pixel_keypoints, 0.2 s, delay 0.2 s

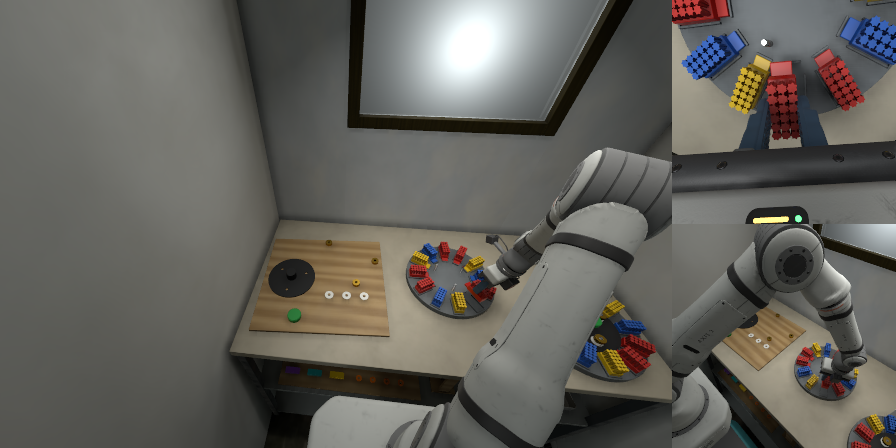R 455 201 821, -18 64 74, 90 -19 38, 25. Base. Camera 807, 0 -74 -67

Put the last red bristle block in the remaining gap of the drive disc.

R665571517637601517645596513
